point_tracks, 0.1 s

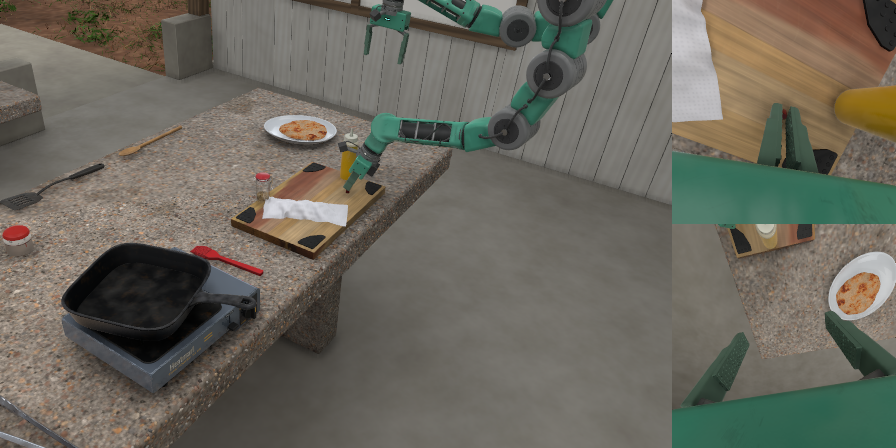R 148 -525 1836, -14 84 53, -89 -34 31, 104. L 32 -109 1818, -46 66 59, 31 -50 81, 8. Base. Camera 1706, 7 -83 -55
0: (389.7, 14.5, 1.772)
1: (401.0, 59.1, 1.817)
2: (364.6, 49.1, 1.855)
10: (364.2, 159.1, 1.747)
11: (346.6, 185.5, 1.829)
12: (344.0, 189.6, 1.807)
base: (0.000, 0.000, 0.000)

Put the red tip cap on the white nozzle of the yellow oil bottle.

10: (364.5, 157.1, 1.743)
11: (346.8, 183.8, 1.824)
12: (344.4, 187.5, 1.804)
